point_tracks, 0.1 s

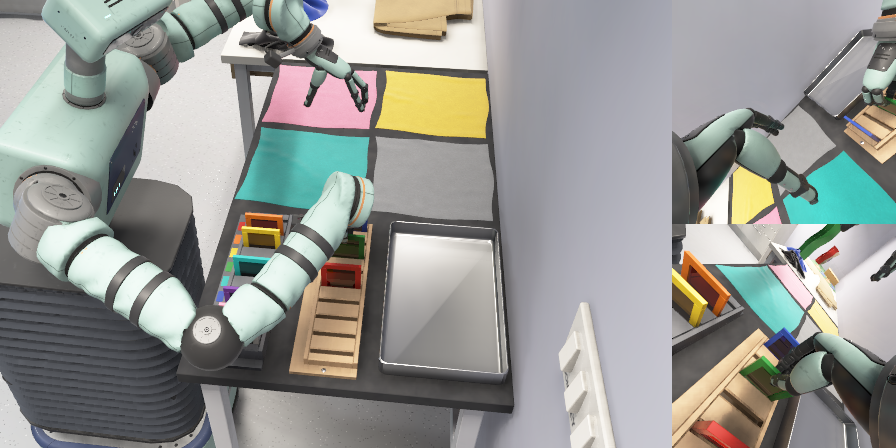R 16 20 1266, 1 72 70, 11 -69 71, 0, tips 13 33 104, 17 46 105, 4 46 106. L -2 -220 1290, 0 72 70, -99 -8 8, 81, tips 13 10 103, 18 -89 104, 3 -90 105. Base. Camera 973, 0 -72 -70
0: (344.0, 184.0, 1.182)
1: (343.3, 238.3, 1.259)
2: (344.4, 230.5, 1.273)
3: (0.013, 0.033, 0.104)
4: (0.017, 0.046, 0.105)
5: (0.004, 0.046, 0.106)
10: (333.6, 44.4, 1.207)
11: (306.6, 101.2, 1.295)
12: (361.0, 104.7, 1.286)
13: (0.013, 0.010, 0.103)
14: (0.018, -0.089, 0.104)
15: (0.003, -0.090, 0.105)
base: (0.000, 0.000, 0.000)

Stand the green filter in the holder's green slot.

0: (344.1, 183.5, 1.181)
1: (343.3, 237.8, 1.258)
2: (344.5, 230.0, 1.272)
3: (0.017, 0.063, 0.088)
4: (0.017, 0.027, 0.095)
5: (0.004, 0.034, 0.100)
10: (333.5, 44.5, 1.207)
11: (306.5, 101.2, 1.294)
12: (361.0, 104.7, 1.286)
